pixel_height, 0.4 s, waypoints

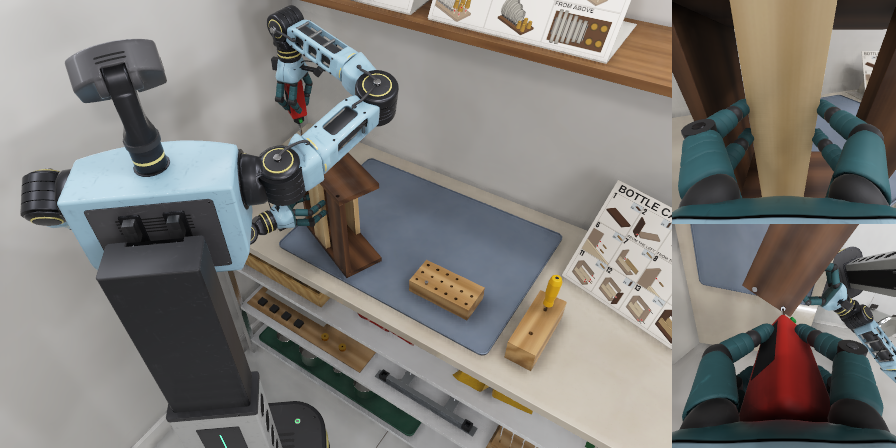R -171 836 1289, -2 100 0, -43 0 -90, 20, tips 19 -17 129, 19 18 129, -19 17 129, -19 -15 129. L -146 1102 1200, 87 0 50, 50 0 -87, 62, tips 19 38 130, 19 -40 131, -19 -40 131, -19 38 131. Base. Camera 1291, -6 71 71, 100 8 0

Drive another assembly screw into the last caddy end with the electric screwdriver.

R296106444500504500485t499531482i500454466m500456466r500543466 L314200190500500500486t500462489i499557472m499556473r499445474 B500500500
